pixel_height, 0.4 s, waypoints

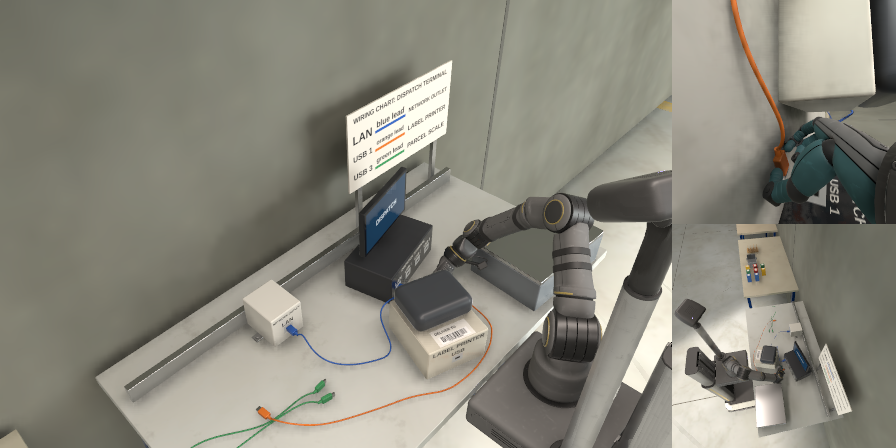R 201 1219 1163, -45 84 30, -56 0 -83, 16, tips 14 19 90, 14 59 91, 5 36 62. Base. Camera 1219, -3 64 77, 100 4 0

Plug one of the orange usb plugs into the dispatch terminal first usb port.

R425287000500500500494t501503500i500493500m500501500 B500500500
